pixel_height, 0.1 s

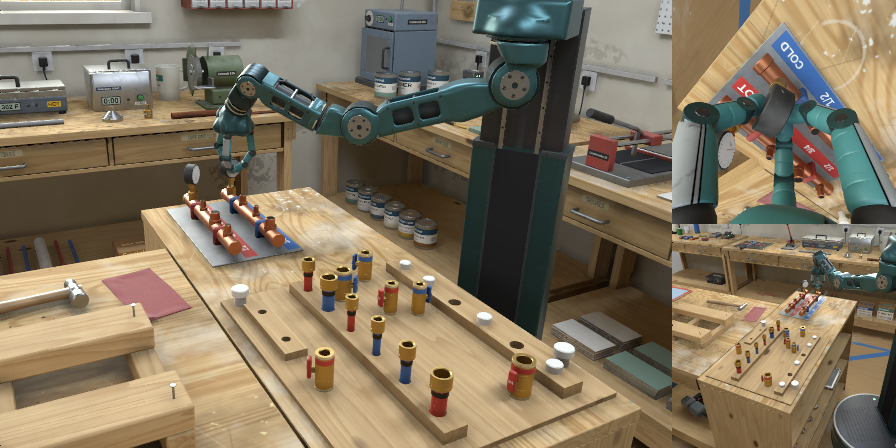R -242 478 1560, -4 100 4, 73 6 -68, 12, tips 0 -29 152, 7 4 147, -6 4 148. Base. Camera 594, 1 37 93, 100 -3 0

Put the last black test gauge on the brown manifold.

R232166118500508499499t500543472i492479489m517476480 B500500500
